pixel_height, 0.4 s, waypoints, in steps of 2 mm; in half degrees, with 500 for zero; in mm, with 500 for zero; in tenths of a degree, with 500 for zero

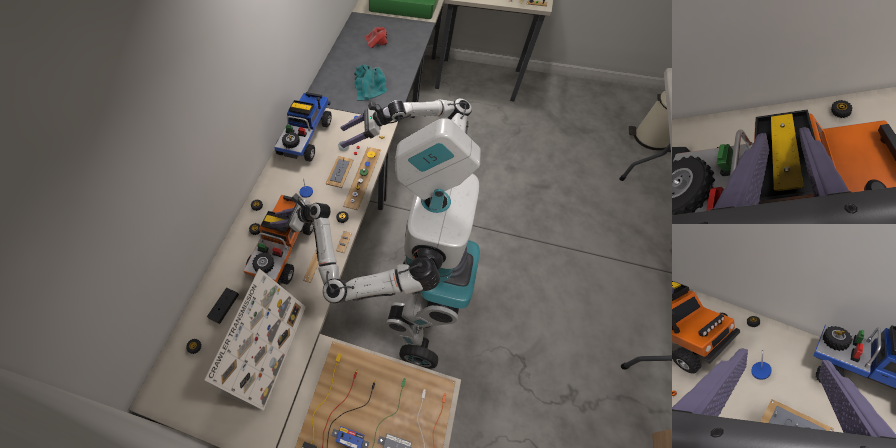R -55 1318 1315, -85 53 1, 1 0 100, 90. L -344 1426 965, -77 58 27, 33 0 94, 40. Base. Camera 2441, -6 84 55, 100 7 0

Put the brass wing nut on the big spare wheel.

R347134550500501490460 L274217517500500500500
